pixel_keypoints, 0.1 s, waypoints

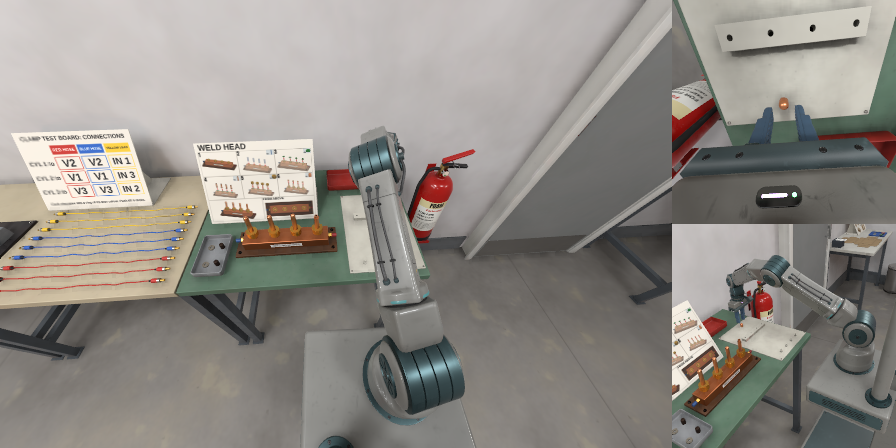R 170 -135 940, 0 65 76, -100 5 -4, 30. Base. Head -2 50. Camera 677, 0 -65 -76

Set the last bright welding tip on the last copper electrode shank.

R543416502545451502533452503 B500500500 E501500
